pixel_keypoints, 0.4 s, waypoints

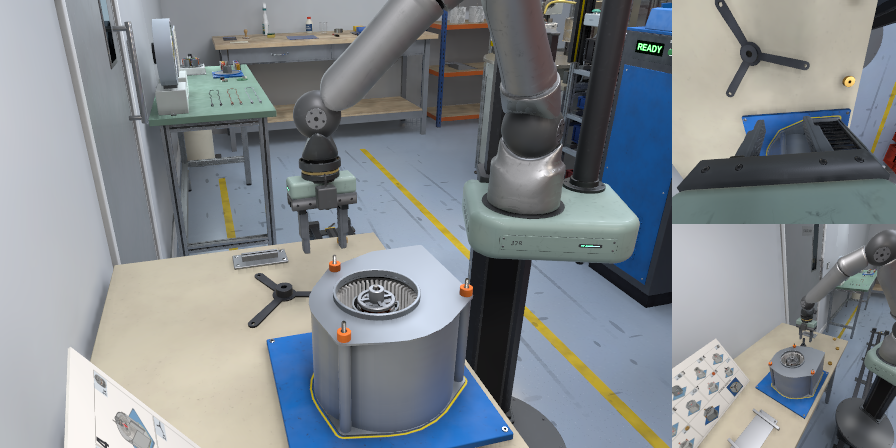R -20 33 952, 4 93 36, 97 -13 22, 54. Base. Camera 586, -2 -91 -42

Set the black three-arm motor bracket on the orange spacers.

R443491616428578619465570616 B500500500
